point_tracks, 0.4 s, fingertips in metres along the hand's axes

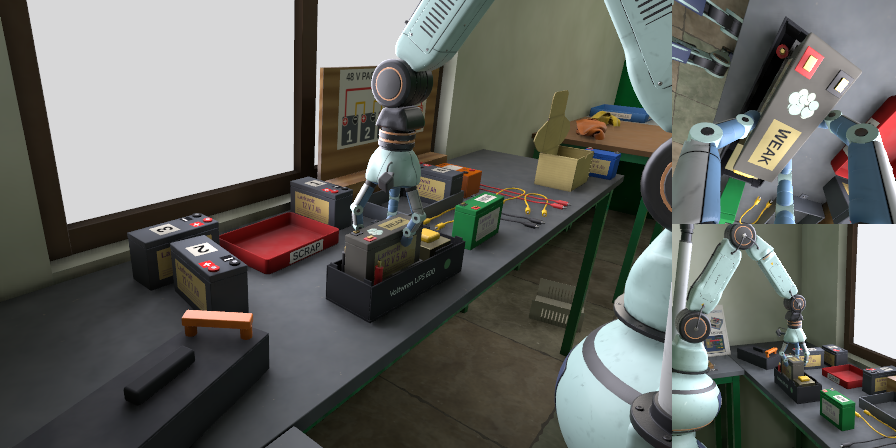R 91 12 846, -5 92 38, -72 -30 63, 64, tips 0 -38 148, 35 22 148, -35 22 147. Base. Camera 438, 4 -93 -37
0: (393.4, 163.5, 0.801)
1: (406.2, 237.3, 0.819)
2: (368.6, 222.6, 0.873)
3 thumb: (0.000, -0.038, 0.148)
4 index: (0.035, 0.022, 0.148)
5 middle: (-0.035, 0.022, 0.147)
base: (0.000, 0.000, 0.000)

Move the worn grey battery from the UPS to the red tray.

0: (394.8, 145.3, 0.790)
1: (404.3, 219.2, 0.813)
2: (372.8, 208.1, 0.857)
3 thumb: (0.000, 0.000, 0.131)
4 index: (0.020, -0.005, 0.139)
5 middle: (-0.020, -0.005, 0.139)
